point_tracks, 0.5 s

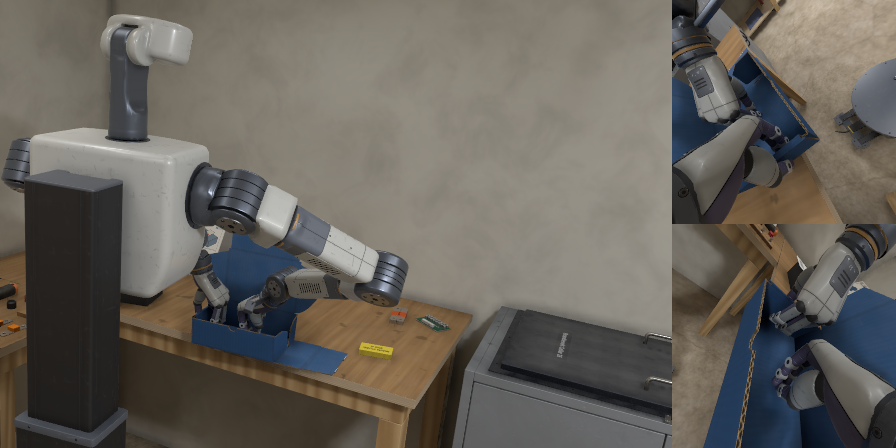R -219 288 1800, -4 89 45, -77 -31 56, 0, tips 13 42 123, 24 46 124, 5 51 125, -10 42 60, -22 40 55. L -344 255 1803, -34 85 41, -87 -45 21, 5, tips 16 -40 123, 23 -60 125, 7 -60 123, -10 -44 57, -22 -42 51. Base. Camera 1630, 10 -96 -26
0: (249.5, 295.2, 1.746)
1: (253.1, 335.9, 1.795)
2: (247.7, 332.8, 1.806)
3: (0.013, 0.042, 0.123)
4: (0.024, 0.046, 0.124)
5: (0.005, 0.051, 0.125)
6: (-0.010, 0.042, 0.060)
7: (-0.022, 0.040, 0.055)
10: (214.7, 284.0, 1.754)
11: (198.5, 319.1, 1.806)
12: (206.5, 323.7, 1.801)
13: (0.016, -0.040, 0.123)
14: (0.023, -0.060, 0.125)
15: (0.007, -0.060, 0.123)
16: (-0.010, -0.044, 0.057)
17: (-0.022, -0.042, 0.051)
base: (0.000, 0.000, 0.000)

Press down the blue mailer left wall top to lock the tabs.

0: (248.7, 298.7, 1.744)
1: (252.8, 339.9, 1.790)
2: (248.0, 336.6, 1.803)
3: (0.014, 0.042, 0.122)
4: (0.026, 0.051, 0.126)
5: (0.006, 0.050, 0.124)
6: (-0.010, 0.042, 0.059)
7: (-0.021, 0.040, 0.055)
10: (215.8, 282.7, 1.763)
11: (201.6, 317.6, 1.819)
12: (207.5, 321.5, 1.813)
13: (0.017, -0.068, 0.109)
14: (0.022, -0.047, 0.121)
15: (0.006, -0.050, 0.120)
17: (-0.021, -0.041, 0.051)
